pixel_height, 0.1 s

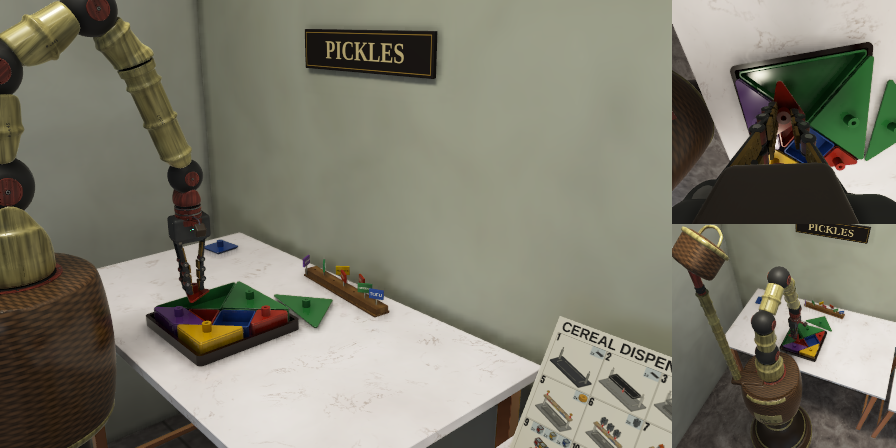R -364 639 1502, -1 100 2, 84 0 55, 20. Base. Camera 757, 0 31 95, 100 1 0

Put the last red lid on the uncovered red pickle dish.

R200287116499481499480 B500500500
